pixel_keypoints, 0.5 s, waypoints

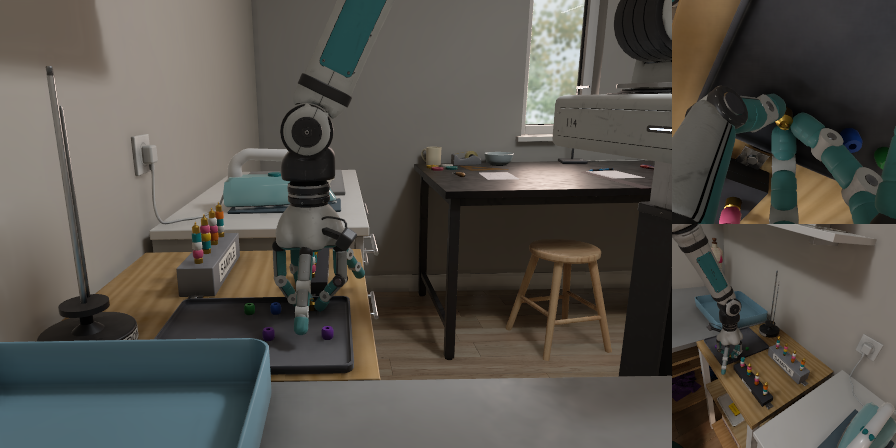R -36 115 762, 2 97 24, -93 -7 37, 9, tips 0 -12 146, 110 -35 132, 8 10 146, -8 10 146, -110 -36 131. Base. Camera 313, -2 -97 -24

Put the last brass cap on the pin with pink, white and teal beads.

R472482506481599508469597503t500503499i492503506m498497499r502497499l511504508 B500500500
